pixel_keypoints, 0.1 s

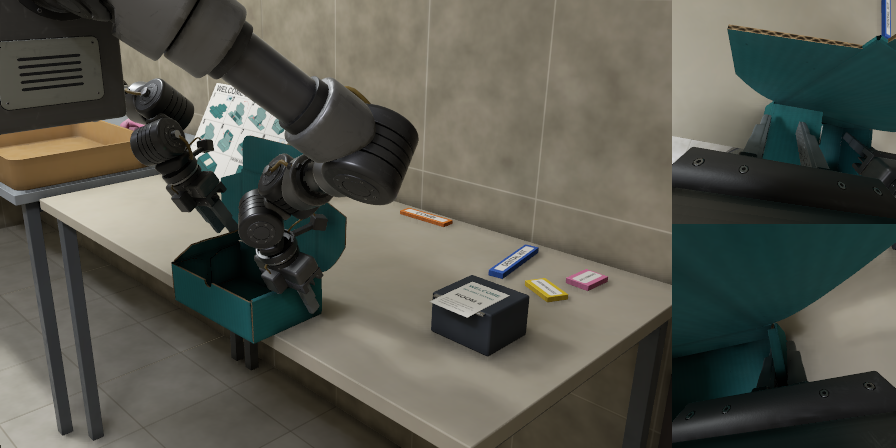R -49 140 1227, 34 72 61, 71 24 -67, 9. L -214 3 1335, 49 72 50, 70 3 -72, 36. Base. Camera 1353, 0 -94 -34

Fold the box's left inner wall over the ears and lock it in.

R445554500467617500476624503 L357437501402510501378502510
